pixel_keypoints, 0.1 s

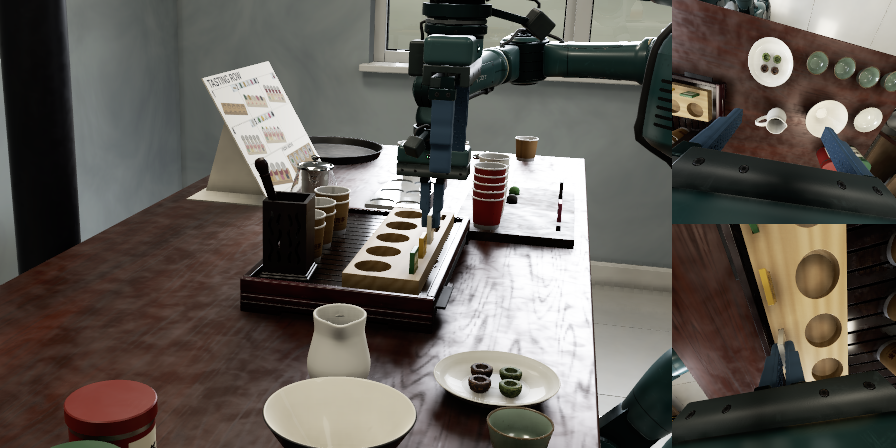R 153 -8 1403, -2 96 27, -97 -9 24, 6. L 120 -79 925, -2 96 27, -26 26 -93, 110. Base. Camera 476, 2 -96 -27

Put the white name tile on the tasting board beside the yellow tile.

R597394502599504503587502502 L618216500 B500500500
